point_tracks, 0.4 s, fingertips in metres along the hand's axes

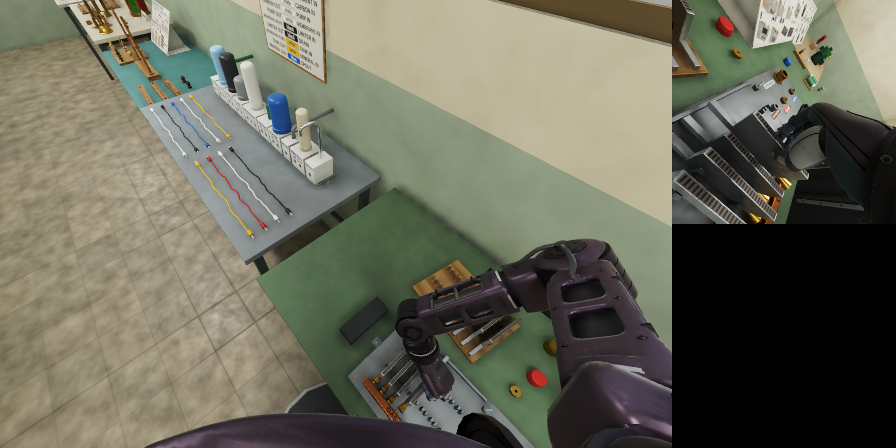R 207 359 592, -12 71 69, 71 54 -44, 4, tips 14 33 103, 19 51 104, 3 50 103, -9 34 55, -18 32 50. Base. Camera 795, 0 -59 -81
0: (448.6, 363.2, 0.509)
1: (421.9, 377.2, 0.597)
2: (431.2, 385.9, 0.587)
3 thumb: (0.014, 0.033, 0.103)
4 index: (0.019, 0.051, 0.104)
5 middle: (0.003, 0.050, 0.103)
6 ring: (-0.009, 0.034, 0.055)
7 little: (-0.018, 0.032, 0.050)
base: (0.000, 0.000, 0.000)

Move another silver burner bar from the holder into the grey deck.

0: (447.3, 364.2, 0.517)
1: (421.6, 378.9, 0.604)
2: (429.3, 386.0, 0.595)
3 thumb: (0.015, 0.044, 0.098)
4 index: (0.018, 0.045, 0.103)
5 middle: (0.003, 0.045, 0.101)
